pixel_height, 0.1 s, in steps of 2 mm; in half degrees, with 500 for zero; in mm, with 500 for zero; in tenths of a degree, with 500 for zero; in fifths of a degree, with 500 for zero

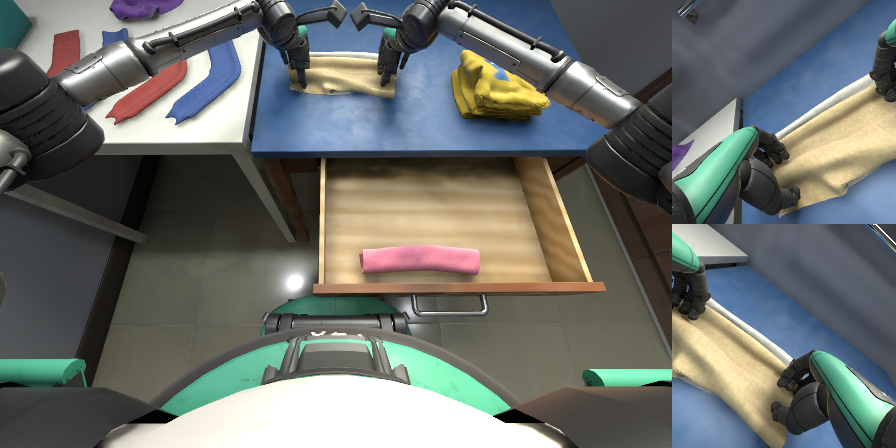R 114 409 534, -6 100 4, 0 -4 100, 23, tips 16 30 123, 21 66 125, 4 69 125, -12 65 121, -28 67 109. L -77 410 542, 5 100 4, 1 4 -100, 40, tips 15 -19 125, 21 -73 125, 4 -74 125, -13 -74 121, -27 -76 109. Base. Head 0 56. Camera 1178, 0 93 36, 100 0 0

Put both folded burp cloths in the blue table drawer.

R388081383499500500495t500502500i500498500m500497500r500498500l500497500 L307079382499500500487t500489498i500506499m500503500r500506500l500506500 E500499
